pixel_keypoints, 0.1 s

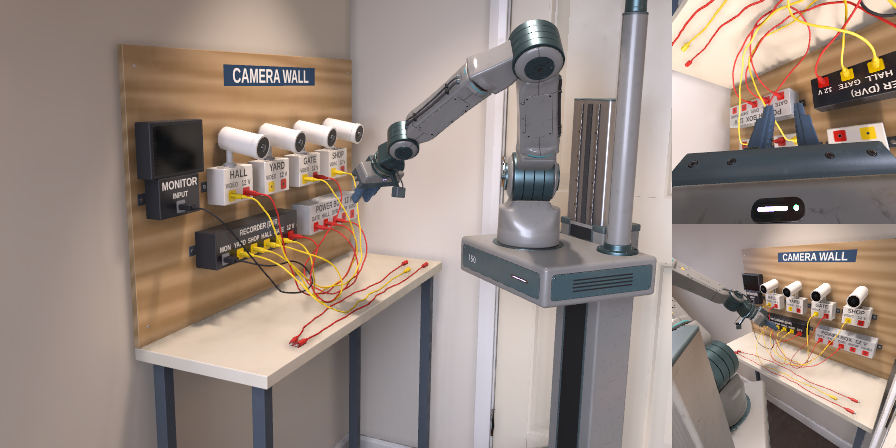R 63 -67 1770, -39 54 75, -85 9 -51, 23. Base. Camera 542, 0 -98 -19

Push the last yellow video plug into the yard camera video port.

R552412524542452525527454529 B500500500
